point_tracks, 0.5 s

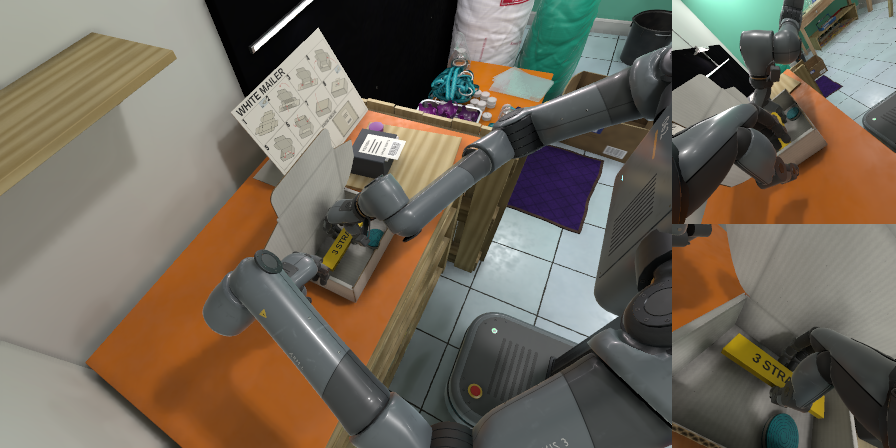R 24 31 872, 15 56 81, -85 -34 39, 35, tips 17 24 123, 26 75 124, 6 76 124, -15 78 121. L -46 132 707, 19 47 86, -49 81 -34, 32, tips 17 -22 123, 26 -71 124, 6 -71 124, -15 -71 121. Camera 1641, -14 -57 -81
0: (337.9, 206.4, 0.774)
1: (354.4, 239.4, 0.861)
2: (335.2, 231.5, 0.883)
3: (0.017, 0.024, 0.123)
4: (0.026, 0.075, 0.124)
5: (0.006, 0.076, 0.124)
6: (-0.015, 0.078, 0.121)
10: (294.7, 266.1, 0.604)
11: (305.4, 299.4, 0.698)
12: (318.6, 276.9, 0.716)
13: (0.017, -0.022, 0.123)
14: (0.026, -0.071, 0.124)
15: (0.006, -0.071, 0.124)
16: (-0.015, -0.071, 0.121)

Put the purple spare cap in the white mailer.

0: (335.7, 193.8, 0.739)
1: (355.2, 230.3, 0.824)
2: (331.3, 220.8, 0.850)
3: (0.017, 0.016, 0.123)
4: (0.026, 0.078, 0.124)
5: (0.006, 0.078, 0.124)
6: (-0.016, 0.078, 0.121)
10: (294.9, 266.1, 0.604)
11: (305.6, 299.4, 0.698)
12: (318.8, 276.8, 0.716)
14: (0.025, -0.071, 0.124)
16: (-0.015, -0.072, 0.121)
